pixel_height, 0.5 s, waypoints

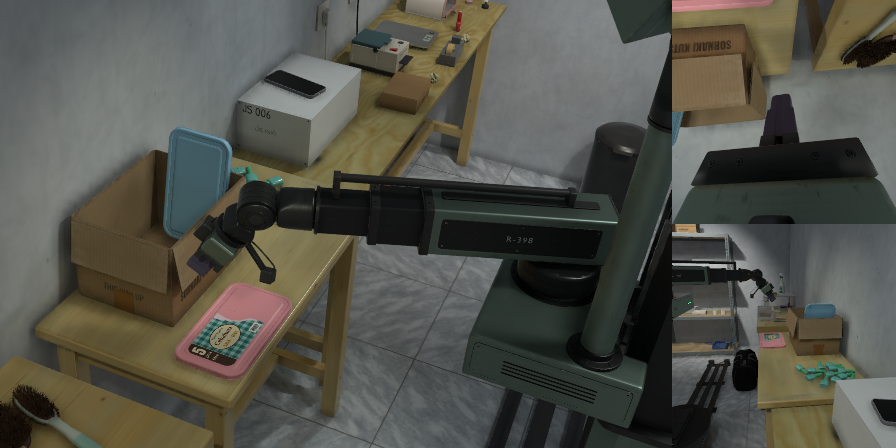R -167 991 1283, -56 82 12, -22 0 -98, 0. Camera 1238, 5 57 82, 100 -8 0

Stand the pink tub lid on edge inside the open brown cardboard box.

R199315124
